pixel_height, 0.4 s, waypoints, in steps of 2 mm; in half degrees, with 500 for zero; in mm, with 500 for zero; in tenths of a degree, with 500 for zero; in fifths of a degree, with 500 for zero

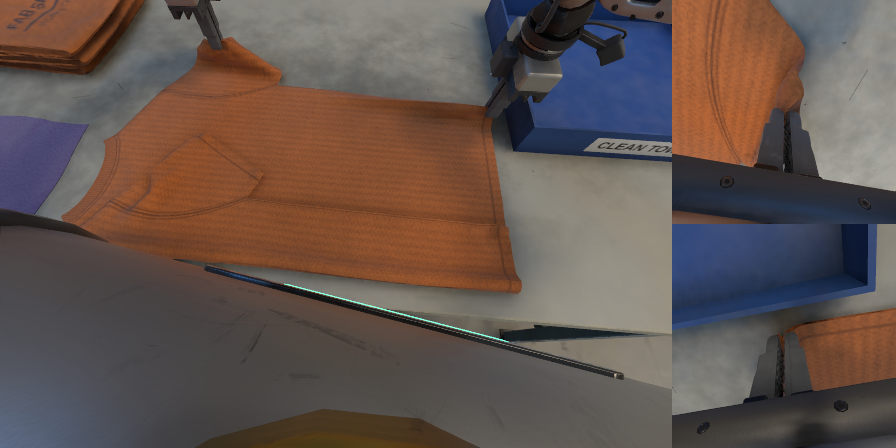R 278 372 393, 1 100 9, -8 9 -99, 4. L -226 342 534, 1 100 7, 8 -7 99, 4. Base. Head 14 66. Camera 1228, 0 91 41, 100 0 0

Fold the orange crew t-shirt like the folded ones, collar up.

R497106434509500500498 L200031462506500499499 B500500500
